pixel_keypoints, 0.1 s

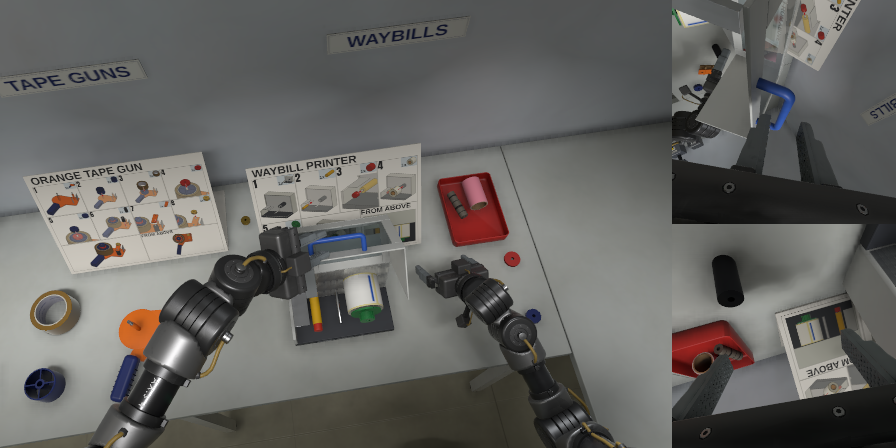R 258 100 1248, -27 -28 92, -96 19 -22, 110. L -29 37 922, 61 -26 75, -14 -96 -23, 28. Camera 1293, -2 -43 -90

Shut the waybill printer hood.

R629588500 L440561505484509504487547504
